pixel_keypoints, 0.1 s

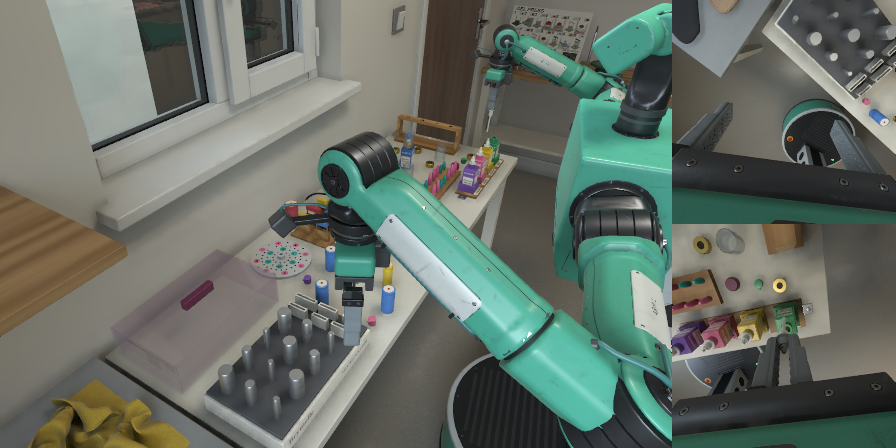R 514 -393 1594, -1 83 56, 56 -46 69, 11. L 22 110 669, -1 83 55, 3 -55 83, 110. Base. Camera 783, 0 -83 -56

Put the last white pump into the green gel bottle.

R669269493661326495662323491 L518511500 B500500500
